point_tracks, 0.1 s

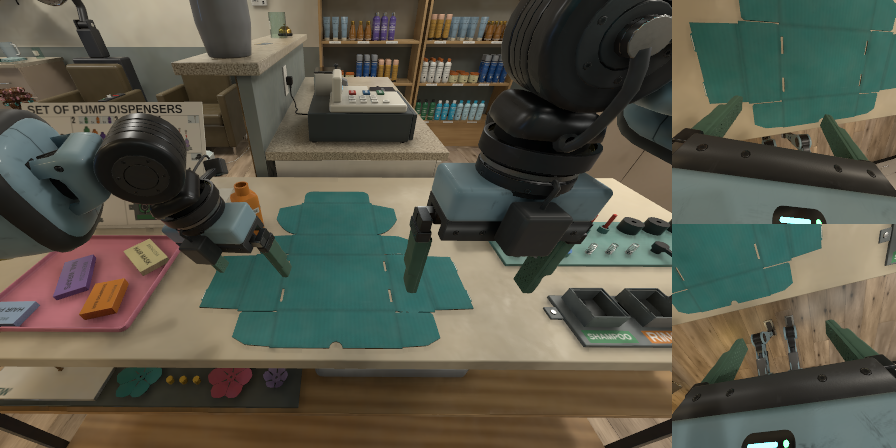R 140 57 274, 0 78 62, 100 0 0, 110. L -134 66 414, 26 63 73, 94 0 -34, 110. Base. Camera 1225, 0 -78 -62
0: (518.5, 174.7, 0.200)
1: (406.3, 277.5, 0.274)
2: (530.7, 277.8, 0.274)
10: (201.6, 215.2, 0.326)
11: (286.1, 266.9, 0.392)
12: (217.3, 262.9, 0.436)
base: (0.000, 0.000, 0.000)

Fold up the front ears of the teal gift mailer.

0: (517.9, 175.6, 0.200)
1: (406.2, 278.0, 0.275)
2: (530.4, 278.3, 0.275)
10: (193.5, 220.4, 0.324)
11: (274.1, 275.3, 0.395)
12: (199.5, 272.8, 0.423)
